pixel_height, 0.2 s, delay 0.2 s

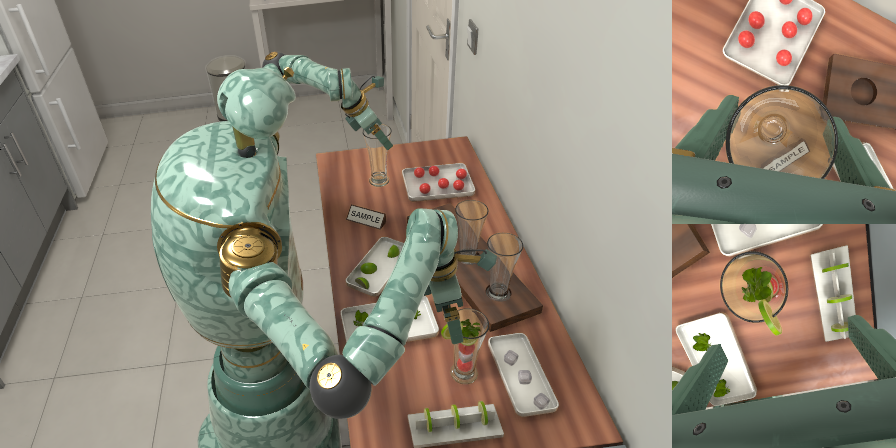R 147 844 743, 18 98 2, 9 1 -100, 110. L 59 845 1387, 48 86 16, 31 0 -95, 79. Base. Camera 1083, -5 64 77, 100 8 0

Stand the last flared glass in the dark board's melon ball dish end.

R448312238500500500500 L393158224499483500490 B500500500
